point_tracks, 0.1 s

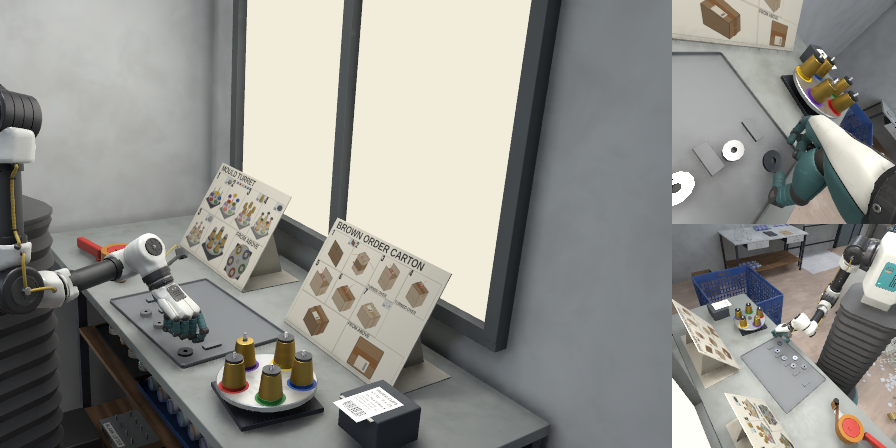R -348 268 1643, -7 95 31, 86 22 -46, 28, tips 16 17 107, 16 77 107, 6 44 74, -10 40 66, -22 39 60. Base. Camera 827, 7 -95 -31
0: (183.9, 291.8, 1.605)
1: (175.5, 336.8, 1.654)
2: (191.5, 342.8, 1.632)
3: (0.016, 0.017, 0.107)
4: (0.016, 0.077, 0.107)
5: (0.006, 0.044, 0.074)
6: (-0.010, 0.040, 0.066)
7: (-0.022, 0.039, 0.060)
base: (0.000, 0.000, 0.000)

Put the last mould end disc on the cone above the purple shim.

0: (184.2, 295.7, 1.608)
1: (175.8, 340.5, 1.656)
2: (191.9, 346.6, 1.634)
5: (0.006, 0.043, 0.075)
7: (-0.021, 0.039, 0.060)
base: (0.000, 0.000, 0.001)
